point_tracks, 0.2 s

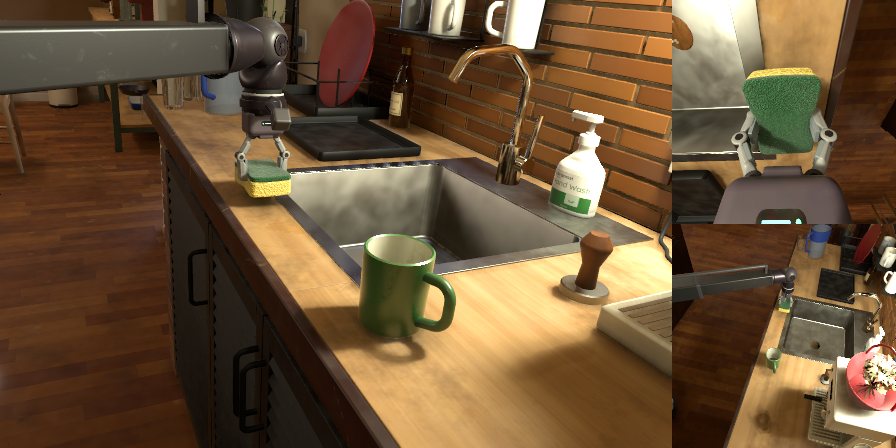R -115 -78 870, -5 95 32, -90 10 -43, 51. Camera 318, 8 -92 -39
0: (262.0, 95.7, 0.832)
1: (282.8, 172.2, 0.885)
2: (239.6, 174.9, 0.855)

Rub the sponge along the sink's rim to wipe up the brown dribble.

0: (262.6, 76.5, 0.821)
1: (283.3, 155.2, 0.873)
2: (240.5, 157.3, 0.844)
